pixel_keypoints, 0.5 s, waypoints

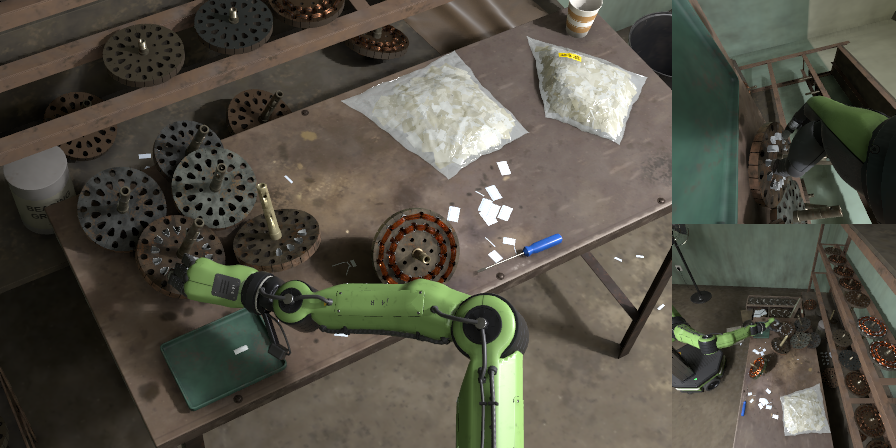R -228 81 1639, -42 -20 89, -88 -15 -45, 24, tips 15 20 124, 15 74 126, 6 44 74, -10 40 66. Camera 1447, 3 -58 -82

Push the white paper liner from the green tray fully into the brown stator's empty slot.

R405556492374546487353545484t500500500i499500499m500500500r500500500
